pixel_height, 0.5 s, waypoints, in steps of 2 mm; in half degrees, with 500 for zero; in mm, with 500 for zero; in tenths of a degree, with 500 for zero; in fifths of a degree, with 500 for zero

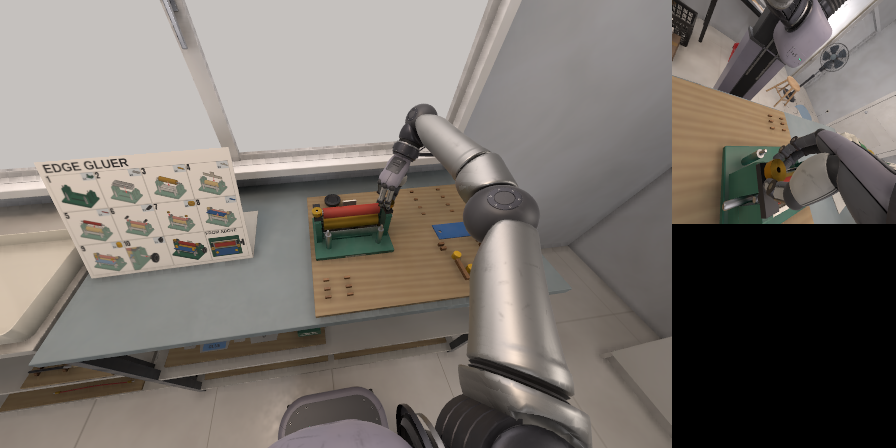R 140 405 434, 0 100 -1, -66 -1 -75, 19, tips 13 24 104, 20 57 105, 5 55 105, -8 36 47. Base. Head -8 49. Camera 1330, 0 75 66, 100 0 0

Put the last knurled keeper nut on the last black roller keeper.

R389202461500611500485t502513496i499492497m500493497r500500500 B500500500
